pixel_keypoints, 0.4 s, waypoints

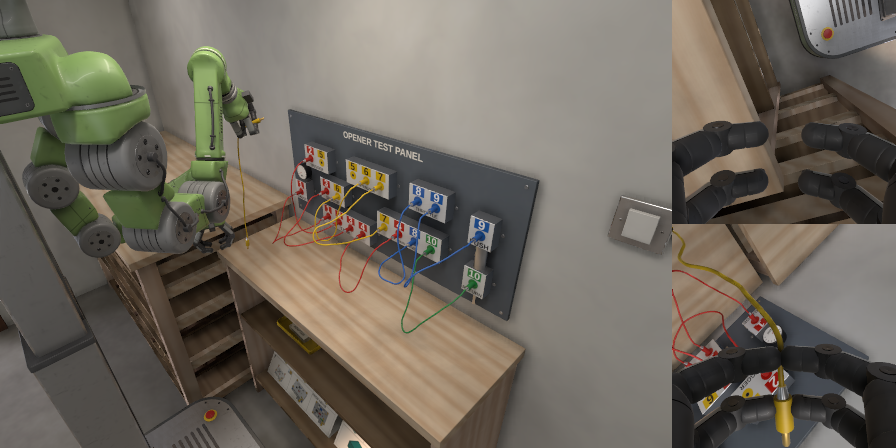R -246 -281 1164, 20 31 93, -20 -92 35, 0, tips 19 -9 130, 18 5 131, -18 11 129, -18 -12 129. L -389 79 1325, 6 86 51, -93 23 -28, 20, tips 19 18 131, 18 -18 131, -18 -18 131, -18 18 130. Base. Camera 805, -6 -86 -51

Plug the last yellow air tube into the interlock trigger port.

R396316500t500510494i500485489m500487493r500514493 L373487500376536501386533499t500500500i500500500m500500500r500500500
